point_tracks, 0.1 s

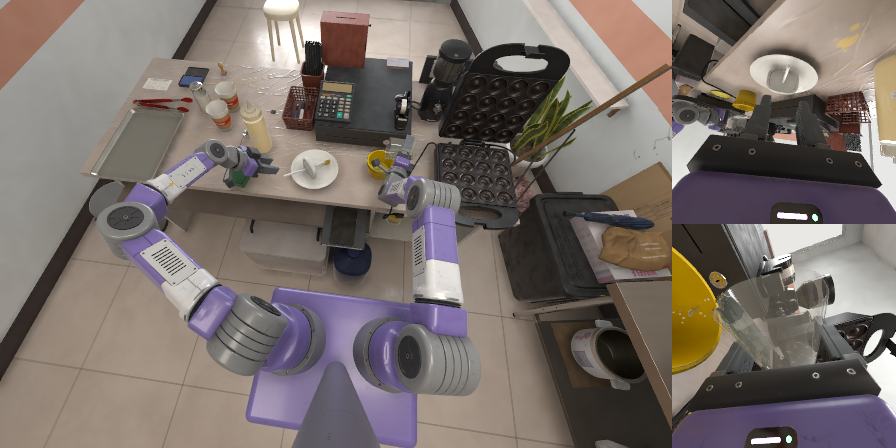R 262 -288 994, 34 -84 42, 10 -41 -91, 79. L -227 -205 933, 57 -4 82, -55 -76 35, 36. Camera 927, 0 -42 -91
0: (397.0, 170.4, 0.944)
1: (400.5, 154.7, 1.040)
2: (409.5, 136.9, 0.949)
10: (241.1, 159.4, 0.835)
11: (266.8, 159.4, 0.943)
12: (274.2, 170.4, 0.923)

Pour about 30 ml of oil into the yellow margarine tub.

0: (397.2, 170.4, 0.944)
1: (400.4, 154.1, 1.036)
2: (409.6, 138.1, 0.955)
